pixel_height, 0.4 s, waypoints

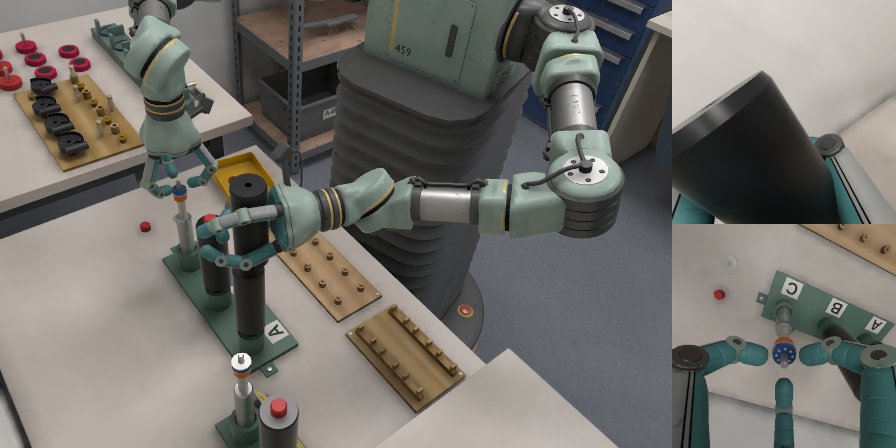R -226 659 761, 0 100 0, 50 0 -87, 33, tips 0 -25 132, 21 12 132, -21 12 133. L -130 550 543, -94 0 -34, -34 0 94, 27, tips 0 -13 124, 21 -18 149, -22 -10 147. Base. Camera 871, 5 69 72, 100 -7 0

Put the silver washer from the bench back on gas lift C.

R173167208500500500501t500501500i499499500m500500500 L208232321500500500505t499485487i502510500m502514497 B500500500
